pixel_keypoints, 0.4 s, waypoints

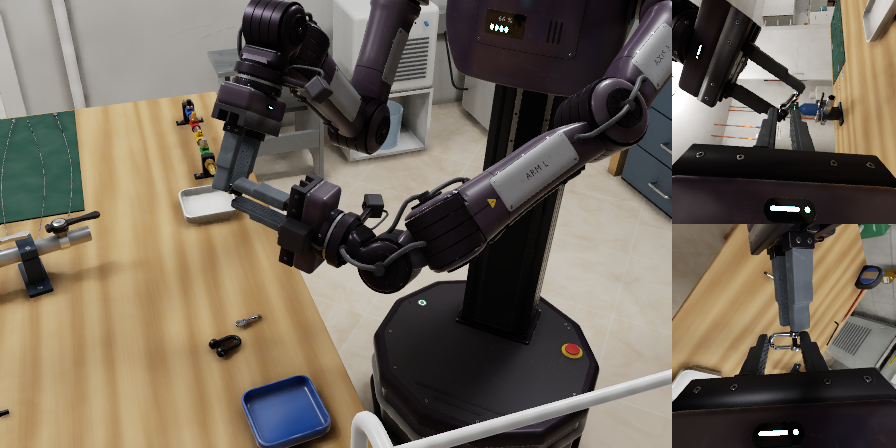R -137 -54 947, -28 96 9, -31 0 -95, 39. L -117 -37 927, -88 -39 29, -18 82 55, 16. Camera 665, 1 -82 -58

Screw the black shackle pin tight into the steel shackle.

R420303500398437481391435519 L491511499407468498408442500
